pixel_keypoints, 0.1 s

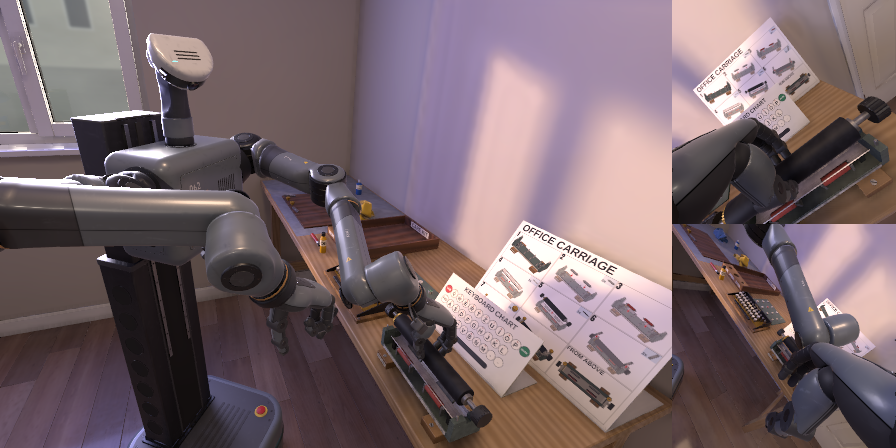R -57 180 550, -5 91 40, 72 -25 65, 47, tips 17 15 123, 26 79 124, 6 79 124, -13 40 66. L 194 260 706, -4 91 42, -93 12 -35, 30, tips 17 -25 123, 26 -72 125, 6 -72 125, -14 -43 56. Base. Camera 630, 5 -91 -41

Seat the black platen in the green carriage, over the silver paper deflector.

R465569500445680497481650503t500500500i500500500m500500500r500500499 L602617500584690505598684498t503475491i499514497m500512496r500500500 B500500500
